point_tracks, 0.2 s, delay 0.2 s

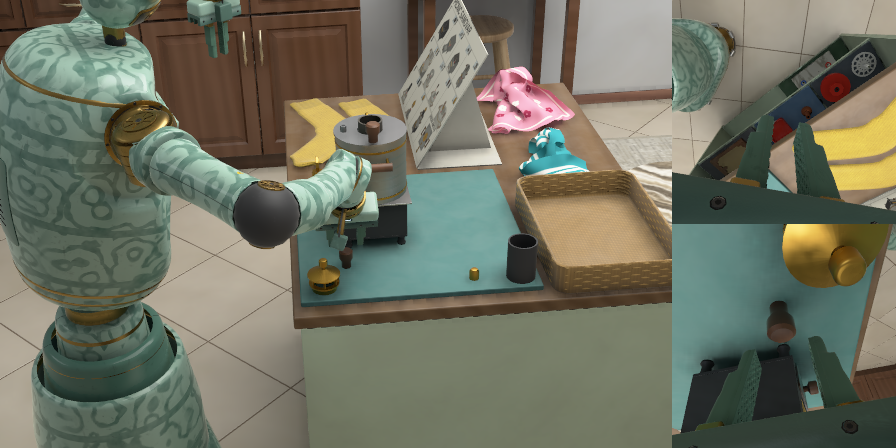R 18 27 1816, 1 51 86, -100 8 -4, 42. L -261 -386 2181, 4 86 51, 74 -37 57, 19. Base. Camera 1024, -4 -86 -51
0: (344.7, 203.3, 1.712)
1: (361.2, 236.3, 1.817)
2: (328.0, 238.9, 1.814)
10: (211.9, -3.9, 2.120)
11: (224.4, 46.7, 2.192)
12: (210.2, 51.3, 2.170)
base: (0.000, 0.000, 0.000)

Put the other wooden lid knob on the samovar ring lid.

0: (345.2, 214.3, 1.724)
1: (361.6, 246.5, 1.828)
2: (328.5, 249.1, 1.826)
10: (212.0, -3.9, 2.120)
11: (224.4, 46.7, 2.192)
12: (210.2, 51.3, 2.170)
